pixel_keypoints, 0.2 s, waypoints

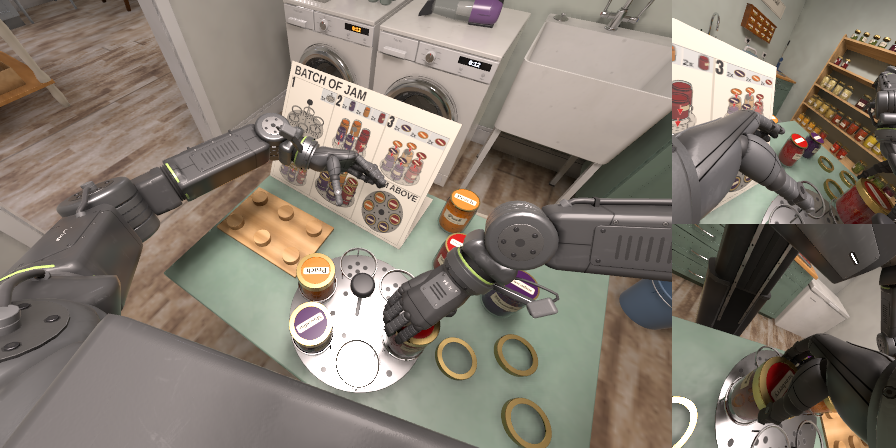R 126 155 440, -2 57 82, -89 37 -27, 65, tips 12 -2 105, 18 75 106, 3 77 106, -10 74 103, -23 74 92. L 48 -64 542, 49 86 -17, -86 43 -29, 81, tips 12 11 103, 18 -85 105, 3 -89 106, -11 -91 102, -23 -88 86. Base. Camera 600, 0 -57 -82

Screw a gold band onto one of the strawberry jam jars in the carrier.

R604613517596637510560667518t500542495i498477498m502484497r501493500l500500500 L494373500t500500500i500496499m500500500r500500500l499500500 B500500500
